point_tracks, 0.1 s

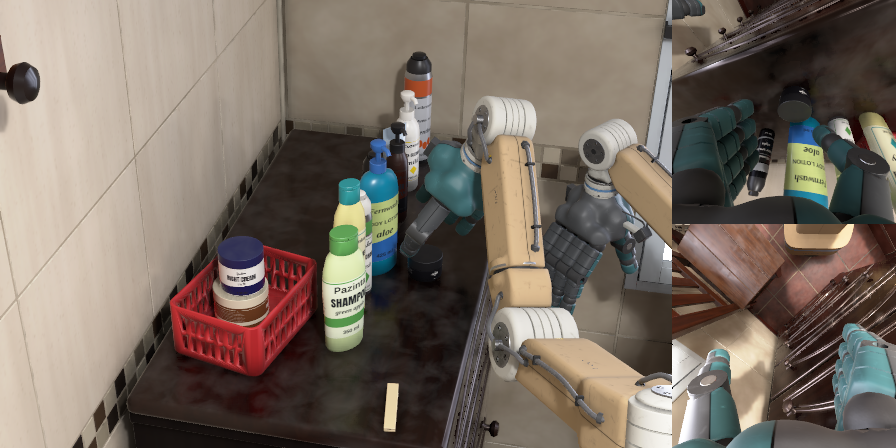R 450 95 1984, 1 85 53, -86 28 -44, 156, tips 0 -96 181, 43 93 184, 14 93 184, -14 93 184, -43 93 184. L 152 1 1811, -33 56 76, -56 54 -63, 83, tips 0 56 180, 43 -53 184, 14 -53 184, -14 -53 184, -43 -53 184. Camera 2237, -1 -85 -53
0: (596.6, 218.9, 1.920)
1: (625.9, 261.9, 2.022)
2: (550.5, 291.8, 1.945)
3: (0.000, -0.096, 0.181)
4: (0.043, 0.093, 0.184)
5: (0.014, 0.093, 0.184)
6: (-0.014, 0.093, 0.184)
7: (-0.043, 0.093, 0.184)
10: (460.2, 180.4, 1.720)
11: (412.8, 241.3, 1.778)
12: (444.9, 206.9, 1.844)
13: (0.000, 0.056, 0.180)
14: (0.043, -0.053, 0.184)
15: (0.014, -0.053, 0.184)
16: (-0.014, -0.053, 0.184)
17: (-0.043, -0.053, 0.184)

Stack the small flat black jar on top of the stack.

0: (596.4, 218.9, 1.921)
1: (625.6, 261.9, 2.022)
2: (550.2, 291.9, 1.945)
10: (455.7, 183.3, 1.717)
11: (413.3, 248.3, 1.773)
12: (445.9, 214.4, 1.839)
